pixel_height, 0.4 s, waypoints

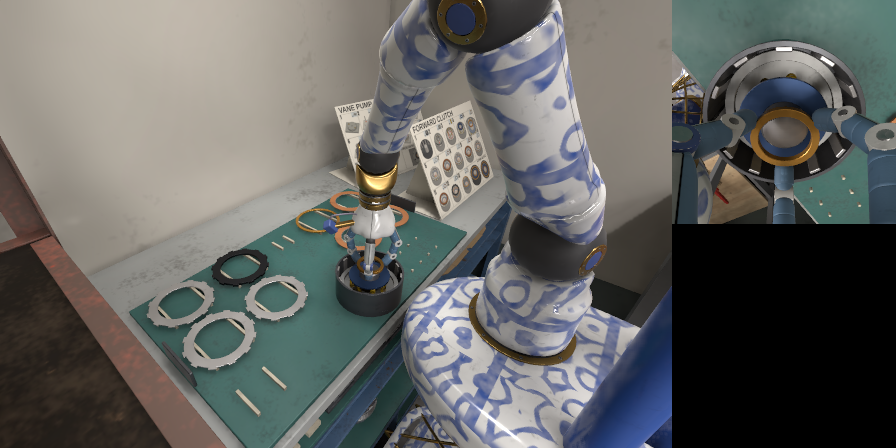R 70 465 561, 0 100 1, 18 -1 98, 53, tips 0 -34 146, 30 17 146, -31 18 146. Base. Camera 562, 0 54 84, 100 1 0

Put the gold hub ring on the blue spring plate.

R369268082500500500485t500507498i491493497m510495497 B500500500
